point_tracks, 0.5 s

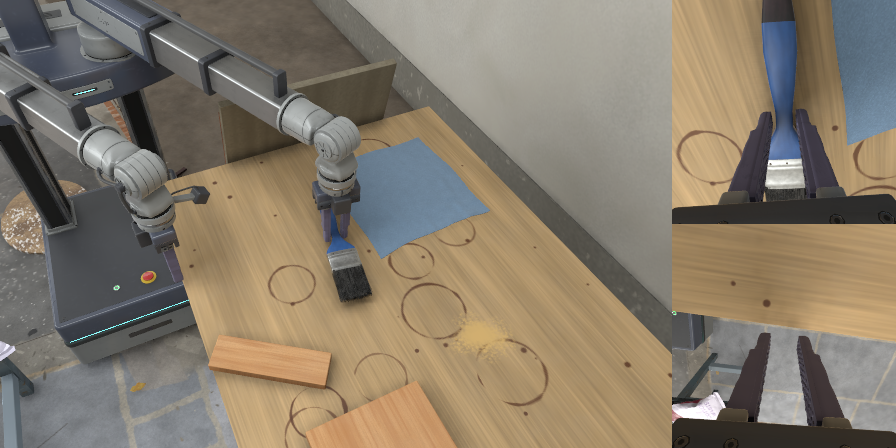R -303 83 967, -2 67 74, 48 66 -58, 27. L -1 19 1030, -1 66 75, 95 -21 21, 24. Camera 1602, 1 -66 -75
0: (158.4, 224.8, 0.878)
1: (169.9, 258.7, 0.981)
2: (177.3, 276.6, 0.953)
10: (335.2, 189.7, 0.940)
11: (344.8, 230.0, 1.035)
12: (323.9, 234.8, 1.026)

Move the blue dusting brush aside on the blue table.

0: (159.4, 228.5, 0.885)
1: (170.7, 261.8, 0.988)
2: (178.1, 279.6, 0.960)
10: (335.6, 193.7, 0.947)
11: (339.6, 234.8, 1.039)
12: (330.0, 237.0, 1.035)
